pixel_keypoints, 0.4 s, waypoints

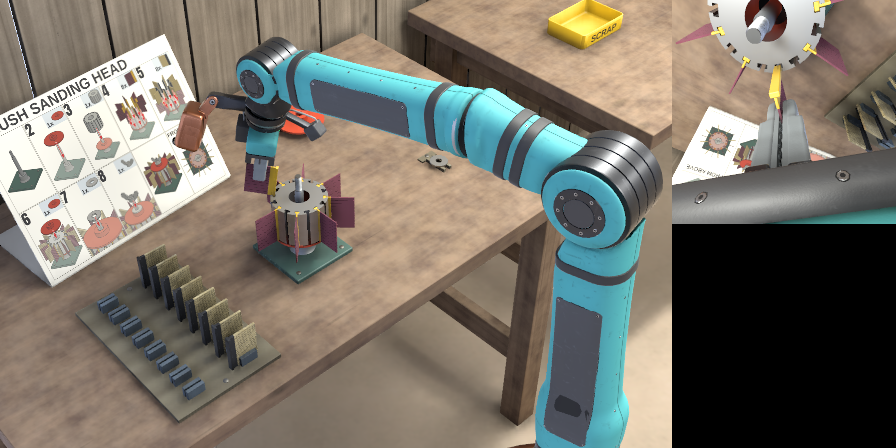R -128 -89 1705, -13 65 75, -7 75 -66, 1. Camera 2025, -3 -76 -65

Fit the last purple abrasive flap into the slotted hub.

R418339511422420505421428506
